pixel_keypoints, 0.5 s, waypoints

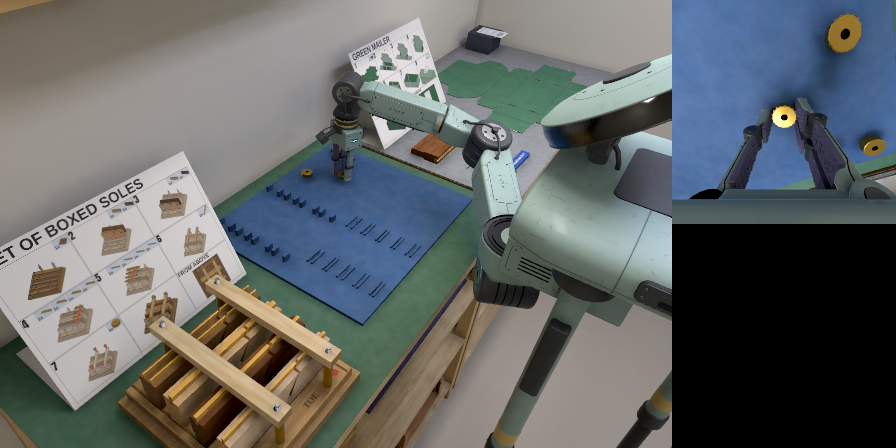R 22 -145 1425, -4 77 64, -49 -57 66, 28. Base. Camera 831, 3 -77 -64

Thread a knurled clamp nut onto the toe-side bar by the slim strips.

R498356436501422442492412437 B499500500
